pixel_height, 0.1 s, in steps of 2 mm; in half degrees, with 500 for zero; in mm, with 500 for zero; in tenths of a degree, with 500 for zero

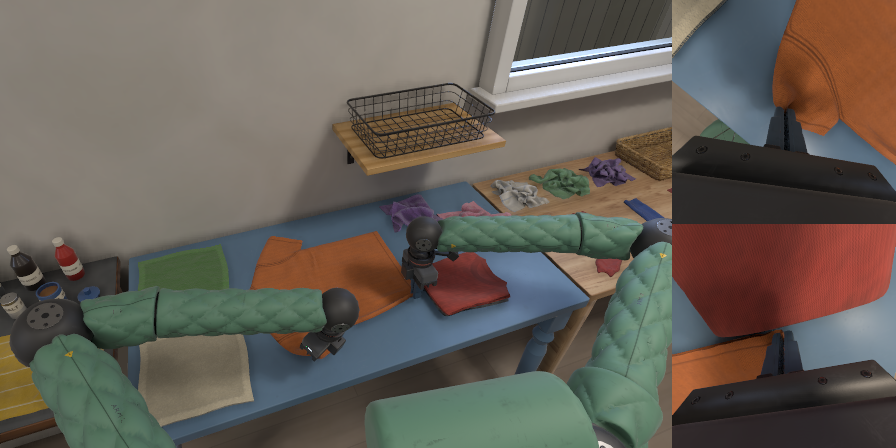R 209 915 808, 1 100 -2, 32 -2 -95, 4. L -57 897 609, -25 95 18, 63 2 78, 3. Base. Camera 1714, -1 64 77, 100 1 0

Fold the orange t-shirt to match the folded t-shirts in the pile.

R415290402497500498498 L314343419496500499498
